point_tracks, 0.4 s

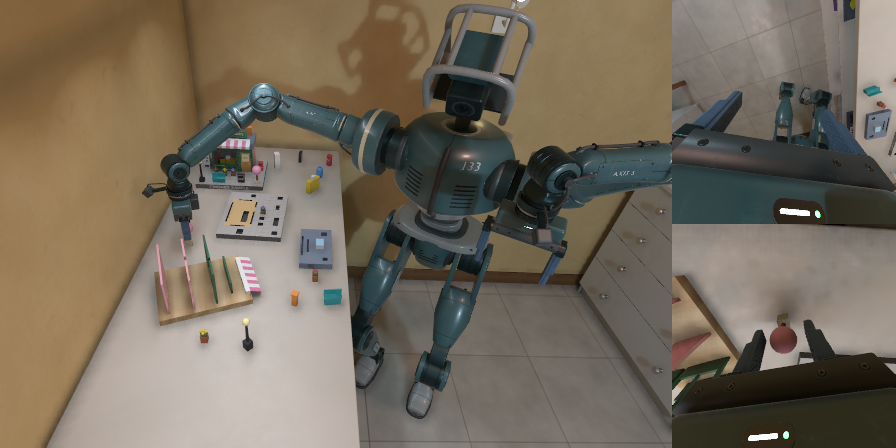R -441 17 1228, -7 80 60, -30 -59 75, 54. L 333 78 790, -8 79 60, -88 -34 34, 110. Base. Camera 1624, 7 -79 -60
0: (179.6, 194.8, 1.156)
1: (186.5, 236.4, 1.200)
2: (185.7, 221.4, 1.256)
10: (532.5, 213.2, 0.718)
11: (475.9, 251.7, 0.812)
12: (545.5, 277.4, 0.768)
base: (0.000, 0.000, 0.000)

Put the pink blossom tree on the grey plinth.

0: (179.6, 194.8, 1.156)
1: (186.2, 233.7, 1.211)
2: (185.7, 224.0, 1.246)
10: (532.5, 213.2, 0.718)
11: (475.9, 251.7, 0.813)
12: (545.5, 277.3, 0.768)
